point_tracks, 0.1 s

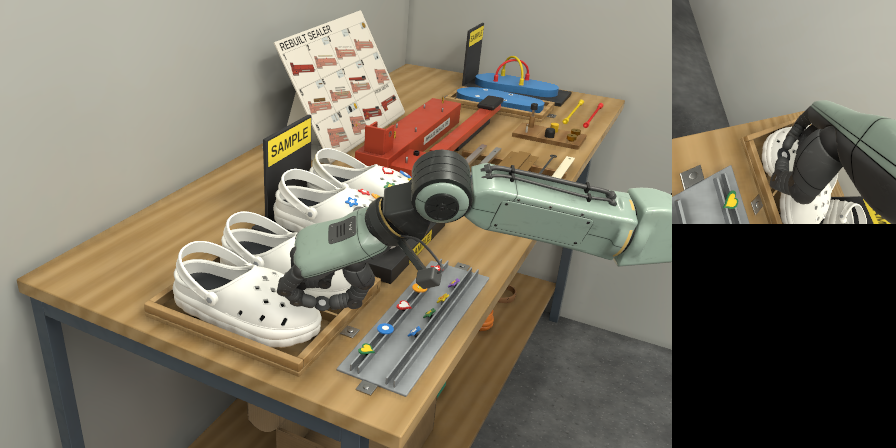R -22 113 1010, -11 67 74, -99 -8 -8, 7, tips 23 37 128, 24 72 131, 8 53 80, -13 49 71. Base. Camera 644, 2 -88 -47
0: (328.7, 248.6, 0.922)
1: (328.9, 304.0, 1.011)
2: (310.1, 302.7, 1.009)
3: (0.023, 0.037, 0.128)
4: (0.024, 0.072, 0.131)
5: (0.008, 0.053, 0.080)
6: (-0.013, 0.049, 0.071)
base: (0.000, 0.000, 0.000)

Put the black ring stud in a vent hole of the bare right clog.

0: (311.9, 246.9, 0.918)
1: (308.3, 296.1, 1.014)
2: (292.0, 296.3, 1.009)
3: (0.023, 0.039, 0.127)
4: (0.025, 0.069, 0.129)
6: (-0.013, 0.050, 0.071)
